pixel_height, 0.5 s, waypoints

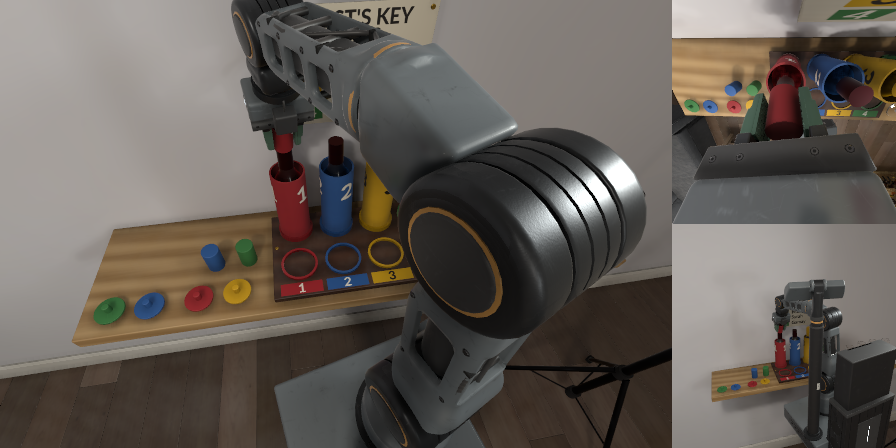R -92 315 458, -9 96 28, 95 0 32, 36. Base. Camera 592, 0 77 64, 100 0 0

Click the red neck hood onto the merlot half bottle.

R281134270478500492464 B500500500
